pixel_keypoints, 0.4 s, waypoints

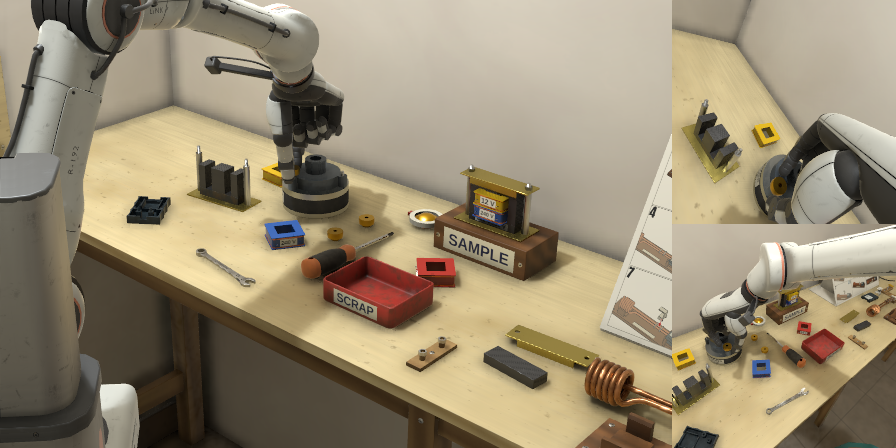R -71 -98 1845, -1 90 44, 20 -43 88, 17, tips 22 39 176, 22 95 178, 9 60 103, -14 57 94, -30 55 85. Base. Camera 799, 1 -90 -43

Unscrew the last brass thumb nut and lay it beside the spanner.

R455307500453416501459404499t499504500i499497500m500501502r500500500l500501499 B500500500
